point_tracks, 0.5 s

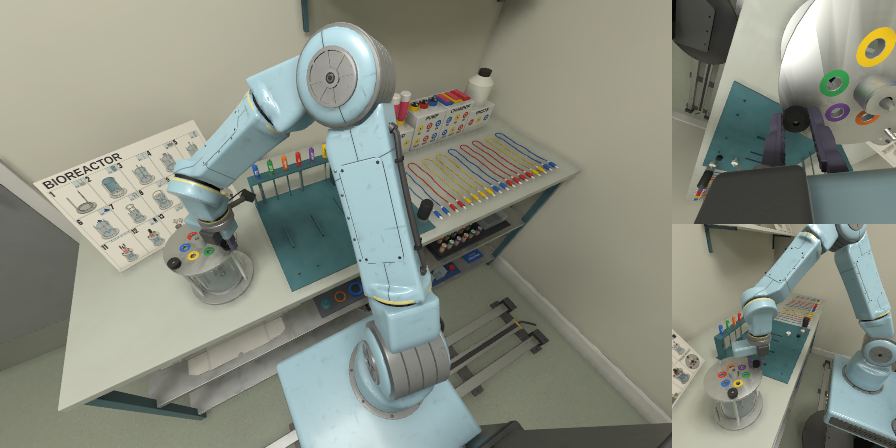R -249 49 630, 0 63 78, -95 -24 20, 24. Base. Camera 710, 0 -63 -78
0: (211.7, 209.8, 0.537)
1: (238.2, 245.9, 0.625)
2: (222.1, 241.2, 0.634)
base: (0.000, 0.000, 0.000)

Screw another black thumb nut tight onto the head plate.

0: (205.9, 213.1, 0.531)
1: (225.1, 250.0, 0.619)
2: (225.8, 243.0, 0.631)
